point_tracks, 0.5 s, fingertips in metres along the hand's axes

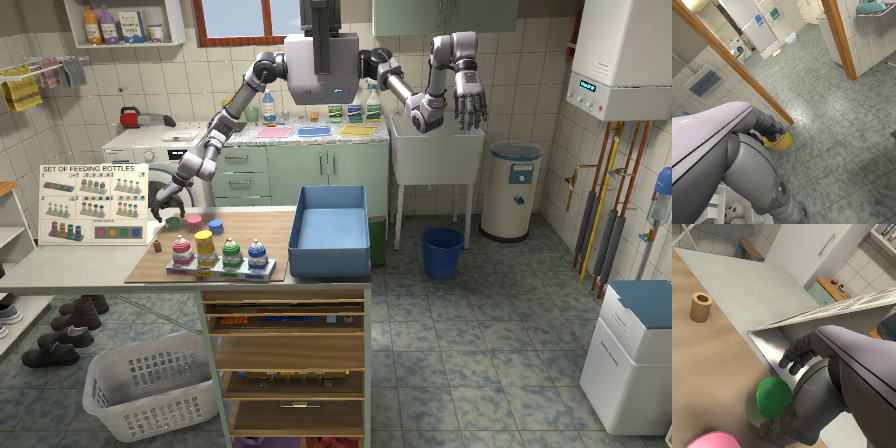R -636 -28 1785, 3 88 47, -94 18 -28, 67, tips 15 6 124, 24 87 125, 5 87 125, -11 40 66, -27 38 59. L 370 -307 1373, 3 88 47, 1 -47 88, 96, tips 15 12 123, 26 -105 124, 5 -106 125, -16 -106 122, -40 -102 103. Base. Camera 851, -3 -88 -47
0: (163.6, 187.1, 1.729)
1: (181.4, 213.8, 1.797)
2: (158.0, 217.7, 1.772)
3 thumb: (0.015, 0.006, 0.124)
4 index: (0.024, 0.087, 0.125)
5 middle: (0.005, 0.087, 0.125)
6 ring: (-0.011, 0.040, 0.066)
7 little: (-0.027, 0.038, 0.059)
10: (463.9, 77.5, 1.317)
11: (455.6, 114.2, 1.424)
12: (464.6, 124.7, 1.322)
13 thumb: (0.015, 0.012, 0.123)
14 index: (0.026, -0.105, 0.124)
15 middle: (0.005, -0.106, 0.125)
16 ring: (-0.016, -0.106, 0.122)
17 little: (-0.040, -0.102, 0.103)
base: (0.000, 0.000, 0.000)

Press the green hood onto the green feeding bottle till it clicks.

0: (165.2, 191.6, 1.740)
1: (180.2, 218.5, 1.805)
2: (162.3, 221.5, 1.786)
3 thumb: (0.015, 0.018, 0.124)
4 index: (0.023, 0.076, 0.125)
5 middle: (0.005, 0.077, 0.125)
10: (464.0, 77.4, 1.317)
11: (455.6, 114.1, 1.424)
12: (464.6, 124.6, 1.322)
